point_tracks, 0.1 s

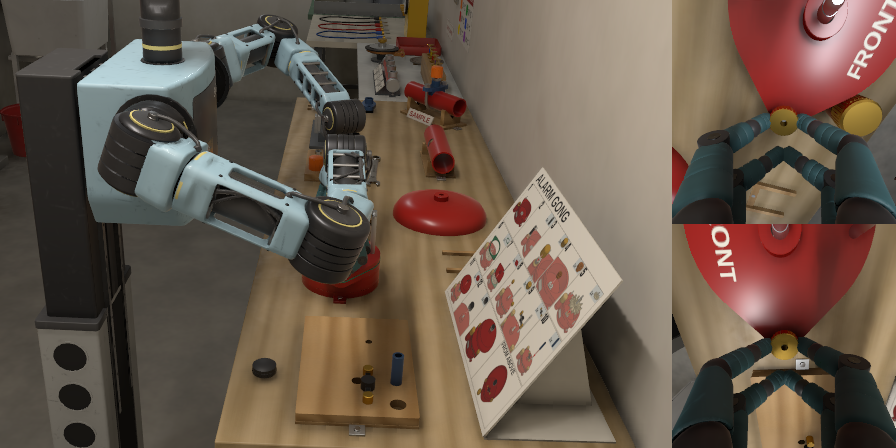R 8 83 1398, -3 91 41, 100 5 -3, 19, tips 18 -17 130, 19 18 131, -19 5 127, -19 -5 127. L 7 -7 1598, -4 91 41, -95 10 -30, 19, tips 19 17 130, 19 -18 131, -19 -5 126, -19 5 126. Base. Camera 733, 4 -91 -41
0: (342.0, 208.0, 1.348)
1: (328.7, 268.6, 1.398)
2: (350.4, 269.7, 1.397)
3: (0.018, -0.017, 0.130)
4: (0.019, 0.018, 0.131)
5: (-0.019, 0.005, 0.127)
6: (-0.019, -0.005, 0.127)
10: (340.7, 164.6, 1.549)
11: (329.2, 220.3, 1.592)
12: (347.2, 218.5, 1.604)
13: (0.019, 0.017, 0.130)
14: (0.019, -0.018, 0.131)
15: (-0.019, -0.005, 0.126)
16: (-0.019, 0.005, 0.126)
base: (0.000, 0.000, 0.000)

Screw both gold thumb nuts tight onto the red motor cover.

0: (336.7, 206.5, 1.352)
1: (328.8, 265.2, 1.409)
2: (338.7, 269.8, 1.394)
3: (0.018, 0.011, 0.116)
4: (0.019, -0.021, 0.106)
5: (-0.019, -0.023, 0.107)
6: (-0.019, 0.023, 0.107)
10: (347.8, 164.4, 1.548)
11: (339.7, 218.1, 1.601)
12: (350.6, 220.4, 1.593)
13: (0.019, -0.011, 0.116)
14: (0.019, 0.022, 0.106)
15: (-0.019, 0.020, 0.109)
16: (-0.019, -0.020, 0.109)
